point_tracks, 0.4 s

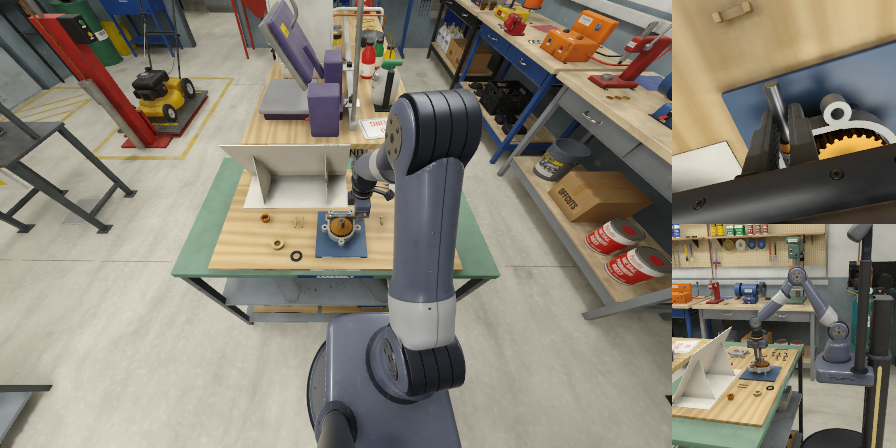R 84 -28 803, 0 58 81, -1 81 -58, 11. Base. Head 0 54. Camera 714, 0 -58 -81
0: (361.4, 192.0, 0.705)
1: (358.1, 211.7, 0.812)
2: (358.5, 218.6, 0.794)
base: (0.000, 0.000, 0.000)
head: (0.002, 0.948)

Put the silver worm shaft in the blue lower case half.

0: (361.4, 193.1, 0.710)
1: (358.1, 213.9, 0.814)
2: (358.4, 218.3, 0.802)
